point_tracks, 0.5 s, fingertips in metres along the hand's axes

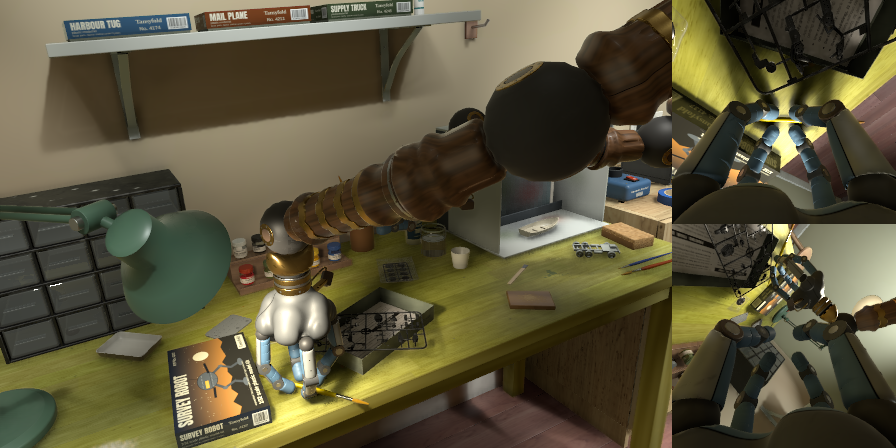R 79 -16 989, -70 65 -30, -47 -73 -50, 41, tips 0 -30 178, 31 0 179, 0 31 179, -31 0 179. L -56 268 883, 6 93 36, 95 -17 27, 28, tips 0 23 179, 24 0 179, 0 -24 178, -24 0 179. Camera 574, -8 -93 -35
0: (416.7, 175.4, 1.025)
1: (382.7, 226.0, 1.004)
2: (368.9, 202.4, 0.974)
3 thumb: (0.000, -0.030, 0.178)
4 index: (0.031, 0.000, 0.179)
5 middle: (0.000, 0.031, 0.179)
6 ring: (-0.031, 0.000, 0.179)
10: (295.8, 318.8, 0.839)
11: (315.5, 375.8, 0.889)
12: (288.7, 382.8, 0.876)
13 thumb: (0.000, 0.023, 0.179)
14 index: (0.024, 0.000, 0.179)
15 middle: (0.000, -0.024, 0.178)
16 ring: (-0.024, 0.000, 0.179)

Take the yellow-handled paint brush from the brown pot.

0: (416.4, 175.6, 1.025)
1: (382.5, 226.3, 1.005)
2: (368.6, 202.6, 0.974)
3 thumb: (0.000, -0.030, 0.179)
5 middle: (0.000, 0.030, 0.179)
10: (296.1, 319.6, 0.840)
11: (312.1, 377.5, 0.888)
12: (292.5, 382.6, 0.879)
13 thumb: (0.000, 0.015, 0.179)
14 index: (0.015, 0.000, 0.178)
15 middle: (0.000, -0.018, 0.179)
16 ring: (-0.016, 0.000, 0.179)
